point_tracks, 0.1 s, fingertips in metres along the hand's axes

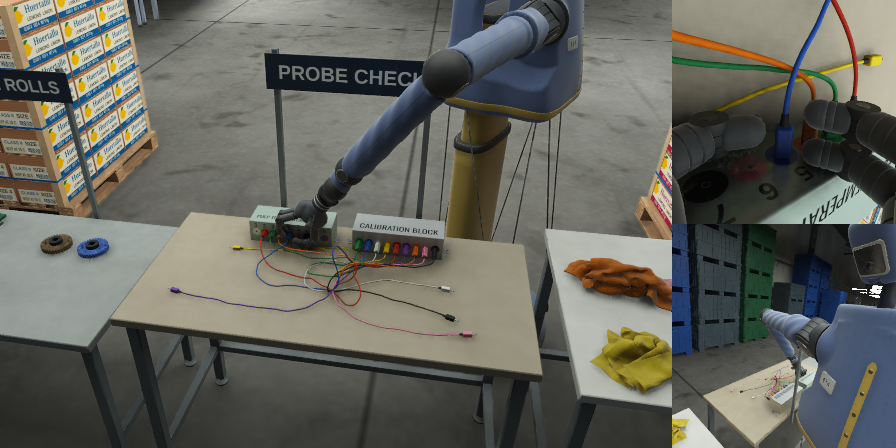R -159 49 1943, -60 60 53, -78 -59 -21, 26, tips 0 -25 159, 15 23 160, -15 24 160. Base. Camera 1123, 0 -84 -54
0: (308.0, 215.7, 1.879)
1: (292.9, 241.7, 1.947)
2: (281.9, 233.6, 1.938)
3 thumb: (0.000, -0.025, 0.159)
4 index: (0.015, 0.023, 0.160)
5 middle: (-0.015, 0.024, 0.160)
base: (0.000, 0.000, 0.000)

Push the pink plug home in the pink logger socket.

0: (309.2, 213.3, 1.865)
1: (293.9, 239.6, 1.933)
2: (283.0, 231.5, 1.924)
3 thumb: (0.000, -0.024, 0.159)
4 index: (0.015, 0.022, 0.160)
5 middle: (-0.015, 0.025, 0.160)
